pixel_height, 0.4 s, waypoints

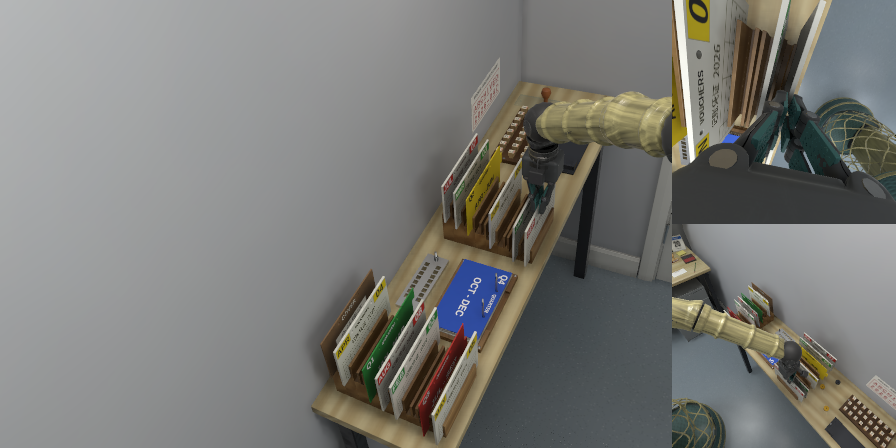R 291 1180 1193, 0 100 -1, 86 -1 -50, 5. Base. Camera 1317, -12 70 71, 99 17 0

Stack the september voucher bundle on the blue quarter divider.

R542182215485518509495 B500500500
